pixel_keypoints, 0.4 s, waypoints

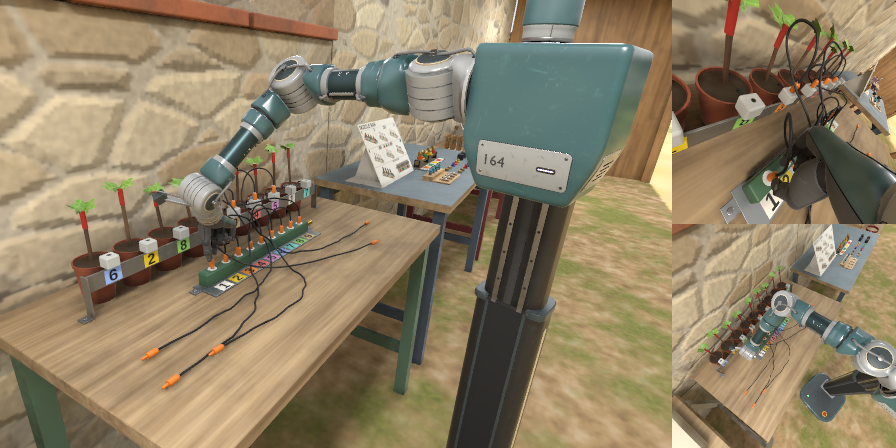R -318 75 1044, -10 92 37, 7 -36 93, 9, tips 15 30 124, 15 64 125, 6 44 71, -10 41 64, -22 39 58. Base. Camera 558, 6 -93 -37

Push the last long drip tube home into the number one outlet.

R376477499374545502377539496t499506500i500495500m500500503r500499501l500500502 B500500500
